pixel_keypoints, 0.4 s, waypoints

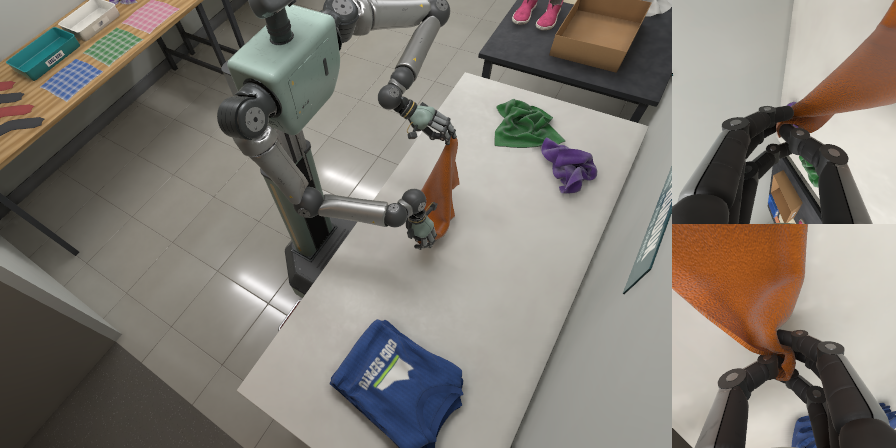R 305 65 1537, 27 59 76, 75 37 -55, 0, tips 0 -4 142, 23 -2 143, 0 14 147, -23 -12 141. L 368 -285 1428, 85 50 18, -35 26 90, 1, tips 0 4 143, 23 1 142, 0 -15 149, -23 8 141. Base. Camera 2266, -14 -52 -84

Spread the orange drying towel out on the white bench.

R572490480578522476582525475t500514491i500496498m500485494r500499500 L581341503610370505612367511t500481488i500502499m500522491r500500499 B500500500
